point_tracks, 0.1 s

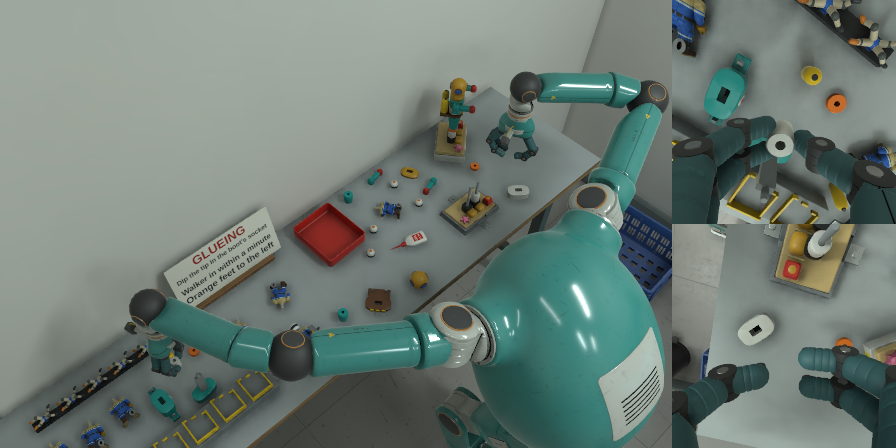R 455 -180 1788, 4 60 80, -87 -37 33, 20, tips 0 -19 130, 12 18 131, -12 18 131. L -356 301 1510, 3 59 80, 31 -77 56, 12, tips 0 15 145, 12 -14 146, -12 -15 146. Base. Camera 1475, -3 -60 -80
0: (516.3, 121.3, 1.692)
1: (515.9, 157.0, 1.781)
2: (501.3, 151.7, 1.794)
3: (0.000, -0.019, 0.130)
4: (0.012, 0.018, 0.131)
5: (-0.012, 0.018, 0.131)
10: (161.3, 333.7, 1.413)
11: (177.3, 352.5, 1.519)
12: (170.8, 365.2, 1.501)
13: (0.000, 0.015, 0.145)
14: (0.012, -0.014, 0.146)
15: (-0.012, -0.015, 0.146)
base: (0.000, 0.000, 0.000)

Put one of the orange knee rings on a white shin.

0: (514.3, 119.9, 1.697)
1: (514.8, 157.1, 1.782)
2: (498.6, 148.9, 1.802)
3: (0.000, -0.024, 0.130)
4: (0.012, 0.023, 0.131)
5: (-0.012, 0.022, 0.131)
10: (172.7, 326.7, 1.420)
11: (186.5, 348.2, 1.522)
12: (182.9, 356.2, 1.511)
13: (0.000, 0.006, 0.142)
14: (0.012, -0.008, 0.143)
15: (-0.012, -0.008, 0.143)
